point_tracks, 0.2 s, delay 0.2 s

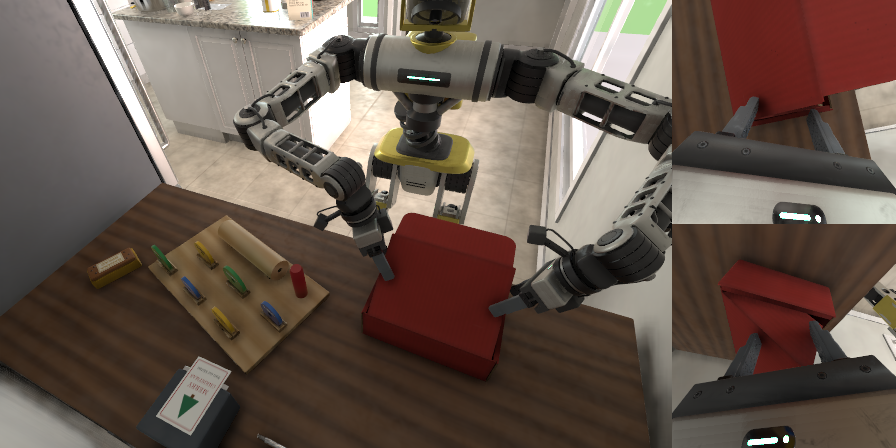R 101 77 732, 42 75 51, -1 -56 83, 68. L 316 140 654, -42 47 78, 74 -32 59, 68. Base. Camera 1519, -6 -70 -71
0: (361.7, 216.1, 0.671)
1: (386.9, 274.8, 0.696)
2: (381.5, 247.1, 0.769)
10: (567.0, 275.9, 0.560)
11: (517.2, 288.7, 0.680)
12: (495.2, 310.0, 0.628)
base: (0.000, 0.000, 0.000)

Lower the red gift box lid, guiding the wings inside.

0: (361.5, 187.7, 0.635)
1: (387.8, 250.7, 0.660)
2: (382.9, 223.8, 0.733)
10: (566.8, 276.6, 0.560)
11: (517.2, 288.8, 0.680)
12: (495.2, 310.5, 0.629)
